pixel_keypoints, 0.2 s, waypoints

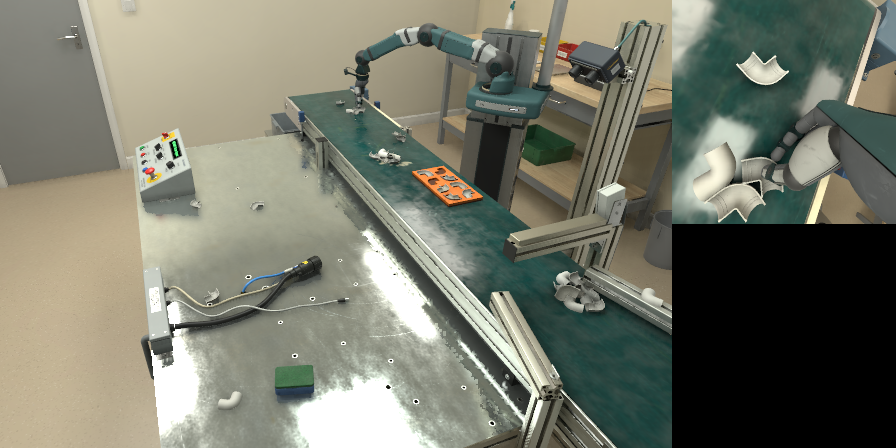R 117 -586 2559, 3 100 -8, -4 8 100, 3, tips 18 24 125, 20 44 119, 5 40 64. Base. Camera 1774, 0 -85 -53

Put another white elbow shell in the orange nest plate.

R521290500522325503522325498t501504500i500501501m500500500
